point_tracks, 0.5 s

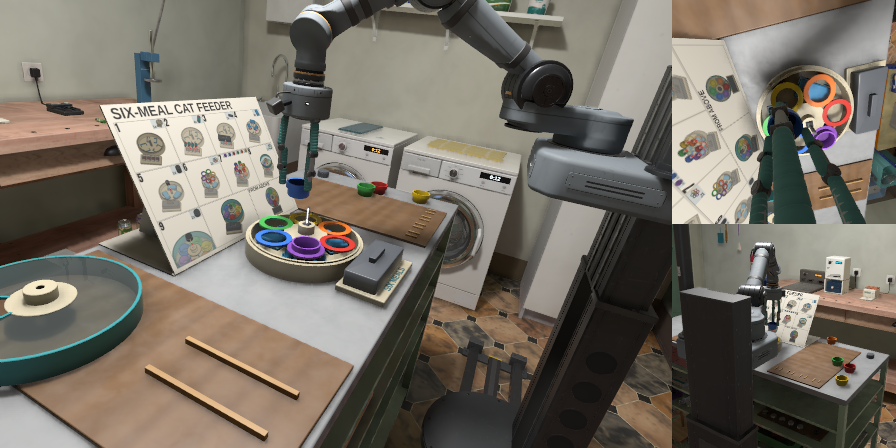R -81 -98 877, -13 91 39, 99 9 12, 56. Base. Camera 409, 13 -91 -39
0: (303.6, 123.4, 0.831)
1: (280.9, 176.6, 0.873)
2: (315.6, 180.1, 0.882)
base: (0.000, 0.000, 0.000)

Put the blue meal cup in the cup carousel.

0: (281.8, 140.7, 0.740)
1: (257.7, 199.0, 0.782)
2: (295.3, 202.8, 0.791)
